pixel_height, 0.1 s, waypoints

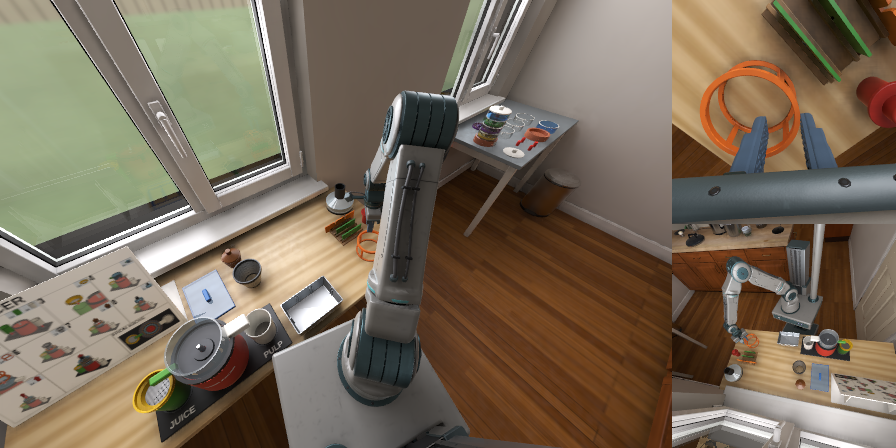R 131 662 574, 1 100 1, 0 -1 100, 30. Base. Camera 775, 0 75 66, 100 0 0

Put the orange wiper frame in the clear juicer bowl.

R371223108500504500500 B500500500
